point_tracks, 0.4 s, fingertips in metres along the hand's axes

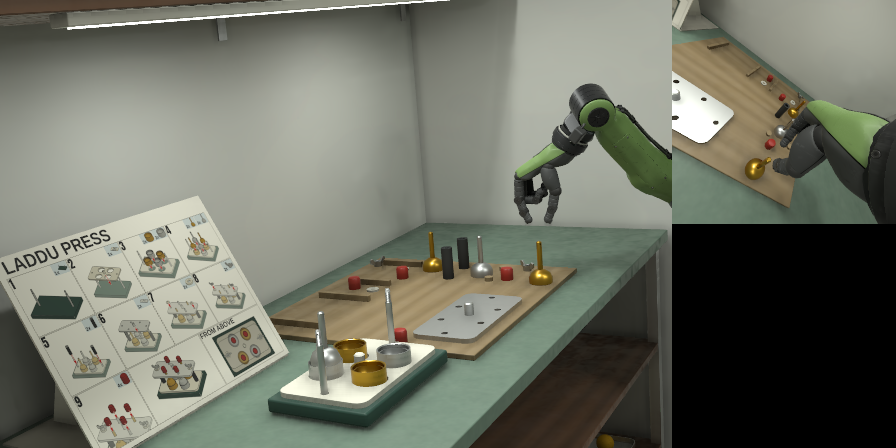R 373 -15 1743, 10 97 21, -85 -3 53, 11, tips 15 29 124, 16 66 126, 6 44 75, -10 41 66. Base. Camera 521, -10 -97 -21
0: (533.5, 150.7, 1.718)
1: (545.3, 215.2, 1.735)
2: (529.1, 214.8, 1.751)
3 thumb: (0.015, 0.029, 0.124)
4 index: (0.016, 0.066, 0.126)
5 middle: (0.006, 0.044, 0.075)
6 ring: (-0.010, 0.041, 0.066)
base: (0.000, 0.000, 0.000)

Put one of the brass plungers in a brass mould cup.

0: (533.7, 152.4, 1.719)
1: (545.4, 216.8, 1.736)
2: (529.4, 216.4, 1.752)
4 index: (0.015, 0.065, 0.126)
5 middle: (0.006, 0.043, 0.074)
base: (0.000, 0.000, -0.001)
